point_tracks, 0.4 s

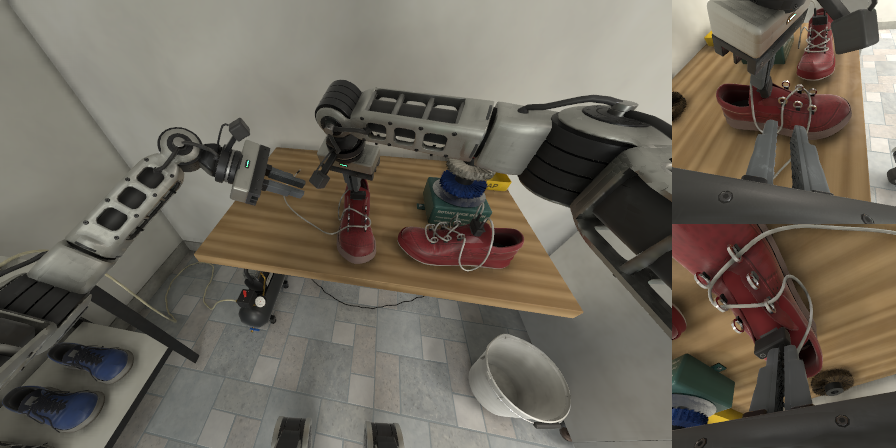R 42 -92 526, 17 38 91, -91 -30 30, 4. L -80 -76 473, 87 24 43, -5 91 -41, 15. Base. Camera 431, 0 -71 -71
0: (346.5, 149.2, 0.417)
1: (357.7, 185.2, 0.523)
2: (348.3, 182.7, 0.530)
10: (236.9, 167.6, 0.421)
11: (296.2, 194.1, 0.466)
12: (298.1, 180.3, 0.480)
base: (0.000, 0.000, 0.000)

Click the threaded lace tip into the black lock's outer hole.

0: (346.2, 149.5, 0.417)
1: (360.5, 186.3, 0.520)
2: (345.2, 182.2, 0.531)
10: (236.9, 167.6, 0.421)
11: (296.2, 194.2, 0.466)
12: (298.1, 180.3, 0.480)
